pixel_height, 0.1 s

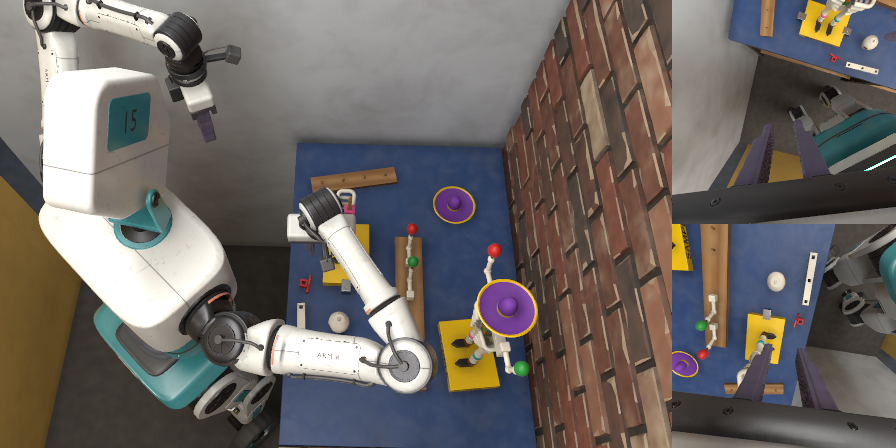R -16 1183 522, 0 99 14, -100 0 1, 35. L -254 1017 717, 0 100 -1, 39 0 -92, 30. Base. Camera 1474, 1 90 44, 100 -1 0

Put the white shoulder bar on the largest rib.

R314269246484499500496 L205127456 B500500500
